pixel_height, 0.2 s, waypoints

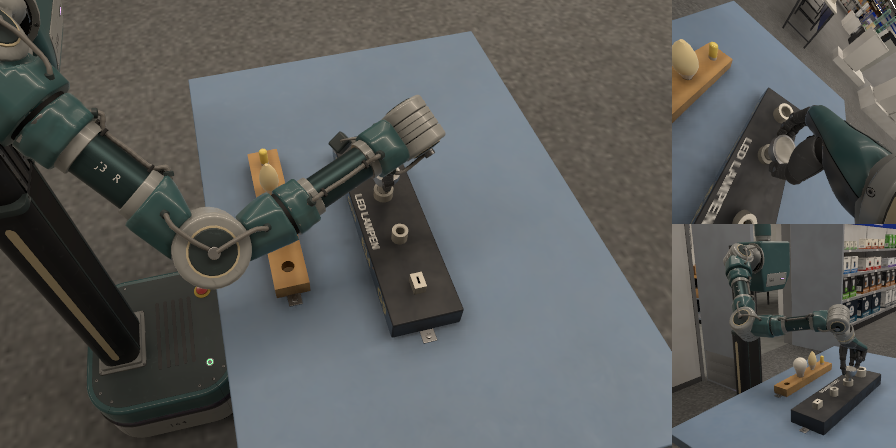R 67 771 670, 2 100 -4, -16 4 99, 41, tips 15 16 124, 24 71 125, 6 74 125, -10 43 56, -22 41 51. Base. Camera 874, -2 81 59, 100 2 0

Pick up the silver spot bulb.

R383173098501538501485t501522496i499492499m500489497r500500500l500500500 B500500500
